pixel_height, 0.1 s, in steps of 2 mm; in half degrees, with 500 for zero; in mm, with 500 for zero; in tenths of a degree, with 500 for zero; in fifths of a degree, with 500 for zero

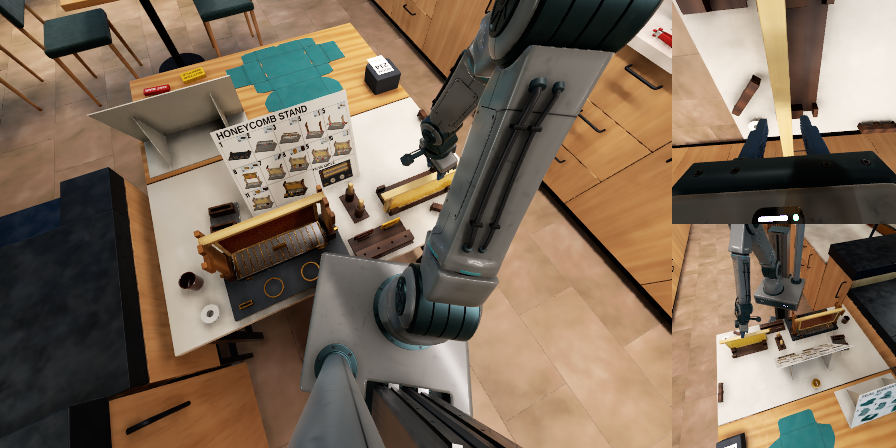R 305 633 465, 31 94 14, -41 0 91, 42. Base. Head 8 66. Camera 1599, 0 91 41, 100 0 0

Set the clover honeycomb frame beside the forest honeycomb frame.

R430174473500500500500 B500500500 E499499
